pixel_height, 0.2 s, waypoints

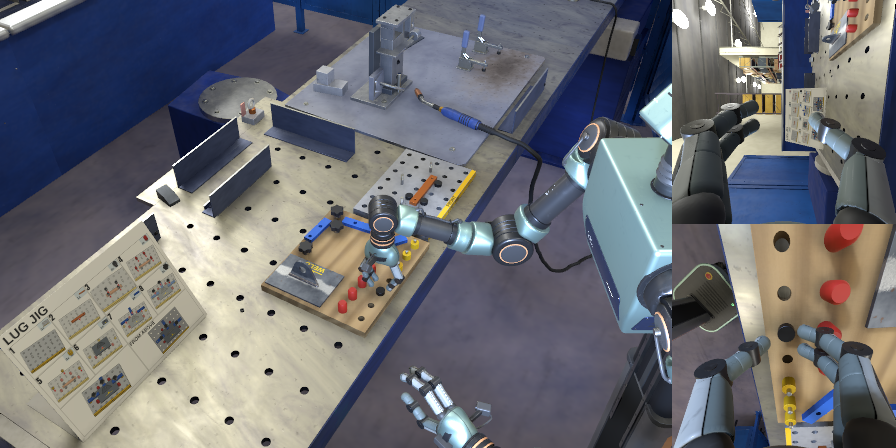R 80 1229 1129, 0 100 0, -85 0 53, 30, tips 0 -24 145, 12 23 147, -12 23 146. L 106 1027 680, -63 -2 77, -5 100 -2, 55, tips 0 37 145, 12 -35 146, -12 -35 146. Base. Camera 1283, -2 67 74, 100 3 0

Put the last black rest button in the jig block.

R381281053500500500501t500500500i500500500m500500500 L409386256500500500501i500500500m500500500 B500500500
